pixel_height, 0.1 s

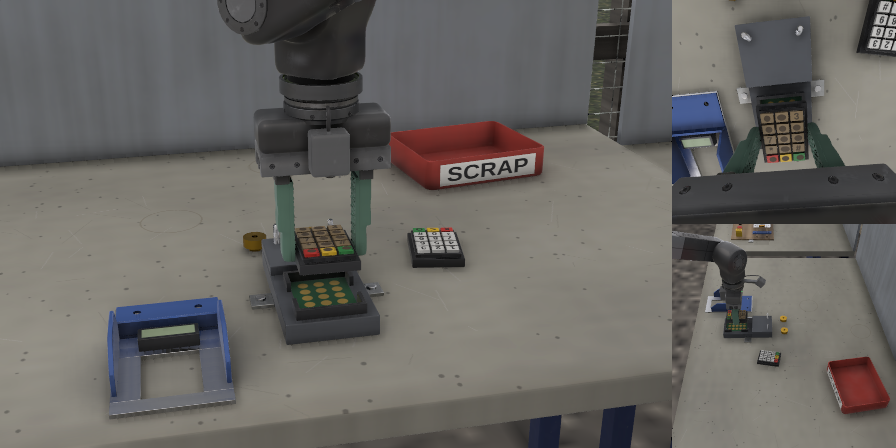R -16 317 732, 0 100 0, 98 0 18, 53. Base. Camera 390, -1 38 93, 100 1 0

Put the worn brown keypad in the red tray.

R344210086500524500490 B500500500
